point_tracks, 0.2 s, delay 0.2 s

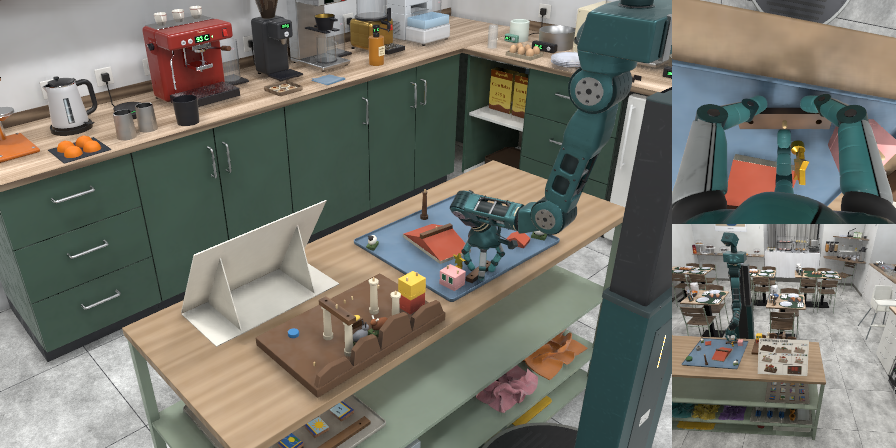R 431 135 1956, 4 87 49, -95 19 -25, 46, tips 0 -32 153, 27 16 153, -27 16 153. Base. Camera 1111, -4 -87 -49
0: (483.4, 233.7, 1.897)
1: (490.7, 266.4, 1.964)
2: (470.6, 271.0, 1.947)
3: (0.000, -0.032, 0.153)
4: (0.027, 0.016, 0.153)
5: (-0.027, 0.016, 0.153)
base: (0.000, 0.000, 0.000)

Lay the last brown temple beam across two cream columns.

0: (483.5, 233.7, 1.897)
1: (488.5, 267.0, 1.962)
2: (473.0, 270.5, 1.949)
3: (0.000, -0.023, 0.153)
4: (0.020, 0.011, 0.153)
5: (-0.020, 0.012, 0.153)
